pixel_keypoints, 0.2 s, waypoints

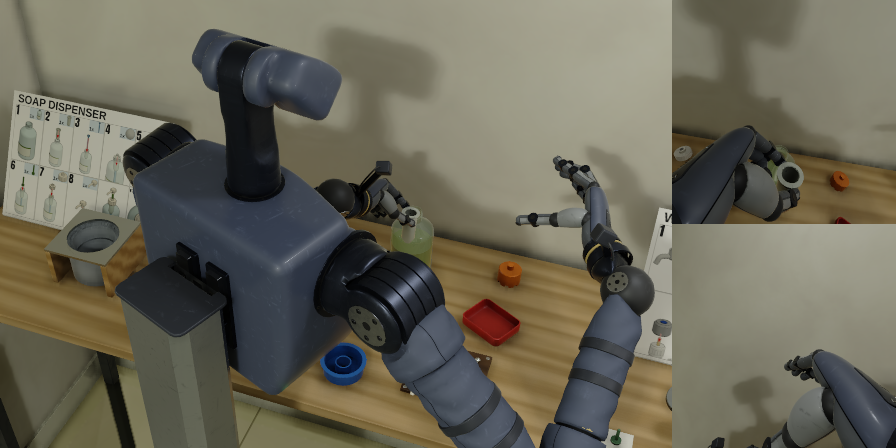R 324 -50 1394, -72 -29 63, 57 -77 29, 96, tips 15 -12 123, 21 106 124, 4 106 125, -13 107 122, -28 104 102. L 144 -18 1768, 71 53 46, 3 64 -77, 12, tips 15 -27 124, 15 -64 126, 6 -44 66, -10 -42 58, -22 -41 53. Base. Camera 2201, -1 -77 -64

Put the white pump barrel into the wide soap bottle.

R773483500 L524405506565457511564448506t501492498i501509498m500500501r500501501l501500500 B501500500
